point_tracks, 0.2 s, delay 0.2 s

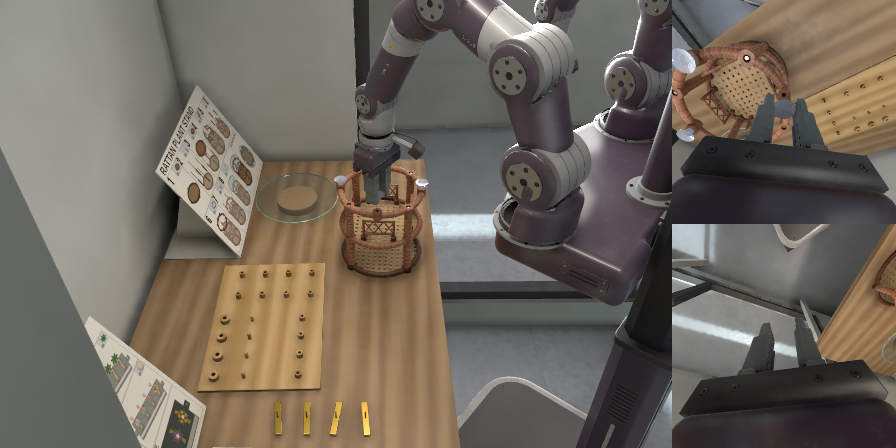R 465 -276 1404, 5 77 63, -88 33 -33, 29. L 87 -63 1278, 5 78 63, -65 50 -57, 26. Base. Camera 1010, -5 -77 -63
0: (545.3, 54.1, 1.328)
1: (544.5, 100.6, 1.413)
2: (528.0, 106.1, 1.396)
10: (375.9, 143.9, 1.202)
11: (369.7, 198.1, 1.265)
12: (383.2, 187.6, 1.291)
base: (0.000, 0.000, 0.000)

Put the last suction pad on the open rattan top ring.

0: (545.3, 54.1, 1.328)
1: (544.5, 100.5, 1.413)
2: (528.0, 106.1, 1.396)
10: (375.7, 150.7, 1.213)
11: (373.4, 201.2, 1.283)
12: (379.2, 196.6, 1.294)
